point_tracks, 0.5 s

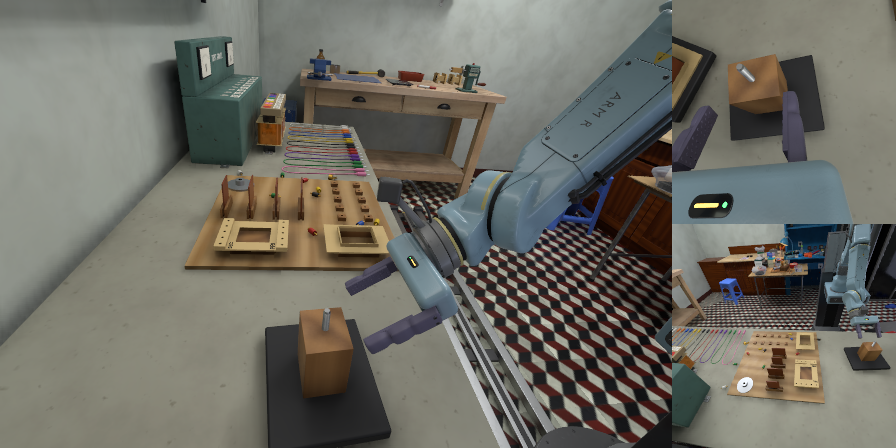R 26 76 387, -88 48 8, -20 -52 83, 72. Base. Camera 377, 9 -86 -51
0: (447.9, 239.6, 0.377)
1: (368.0, 316.4, 0.349)
2: (347.7, 263.1, 0.425)
base: (0.000, 0.000, 0.000)

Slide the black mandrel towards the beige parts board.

0: (443.7, 252.5, 0.387)
1: (365.8, 328.1, 0.359)
2: (346.4, 274.1, 0.436)
